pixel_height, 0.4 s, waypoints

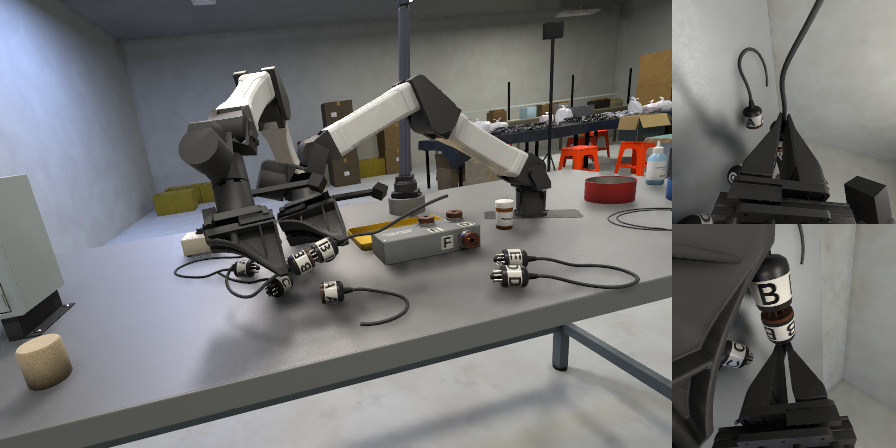R -102 186 487, 20 82 -54, 21 -57 -79, 7. L -9 163 523, 11 37 -92, -18 -91 -38, 7. Camera 250, -3 26 97, 99 12 0

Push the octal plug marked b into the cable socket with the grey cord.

R281266065500502499493 L340237087499500500493
